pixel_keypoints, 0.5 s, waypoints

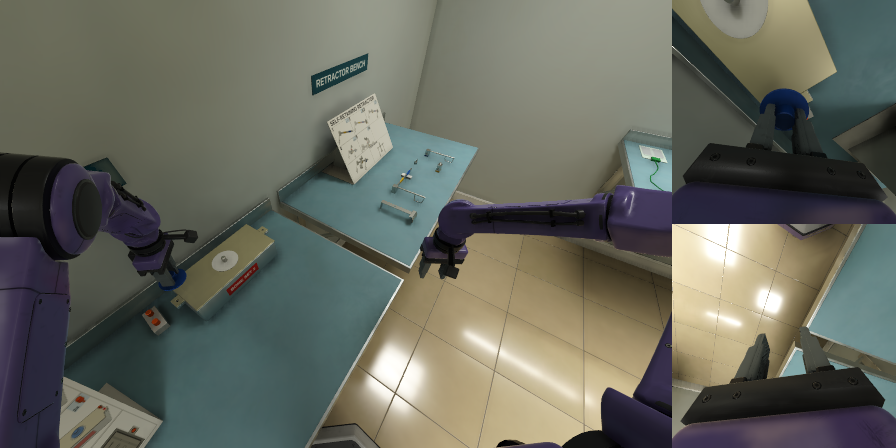R 265 133 687, 0 70 72, -100 -3 2, 44. L -444 139 664, -10 71 70, 18 70 -69, 27. Base. Camera 1538, 0 -70 -72

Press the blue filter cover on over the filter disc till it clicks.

R608529500606571500583570500 L358501586369545598374538568 B500500500
